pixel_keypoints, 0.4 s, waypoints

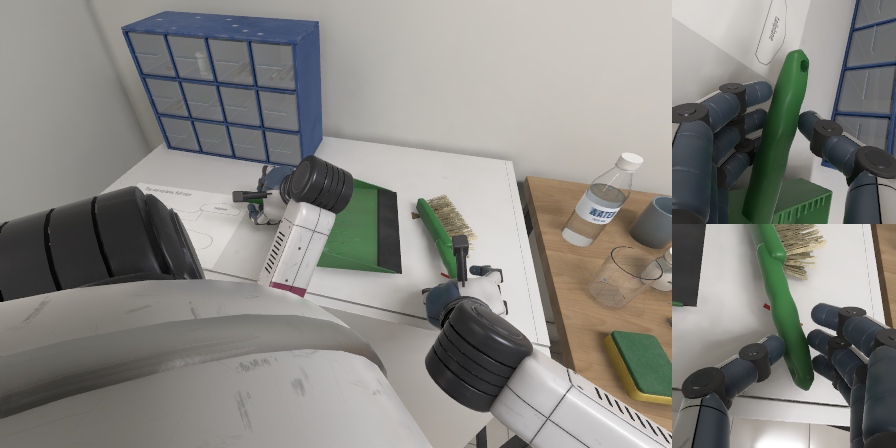R 192 100 531, 28 -8 96, 95 -14 -28, 17, tips 0 -8 142, 23 29 147, 0 26 150, -23 29 146. L -148 -53 684, -55 1 84, -4 -100 -2, 21, tips 0 19 144, 23 -18 146, 0 -19 146, -23 -12 146. Camera 1273, 0 -72 -69

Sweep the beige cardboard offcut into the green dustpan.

R698666443663618453678616462t500508496i500500500m500486496r500500500 L452452499426450500427469499t500495498i500502499m500506498r500503498
